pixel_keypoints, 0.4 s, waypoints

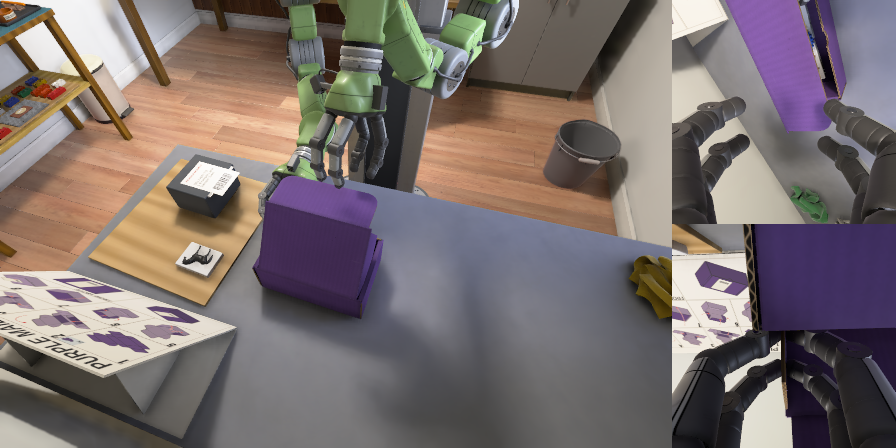R -121 -1 663, -33 83 -45, 94 25 -24, 0, tips 19 -6 146, 18 6 146, -18 7 146, -18 -6 146. L 19 -85 549, -10 89 44, 67 -27 70, 64, tips 19 40 147, 18 -40 147, -18 -39 147, -18 40 147. Base. Camera 645, -4 -59 -81

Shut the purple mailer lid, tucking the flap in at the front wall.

R461428500432496504444501501t500522486i500466477m500465476r500534478 L480368474491440533471489536t500500500i500500500m500500500r500501500 B500500500
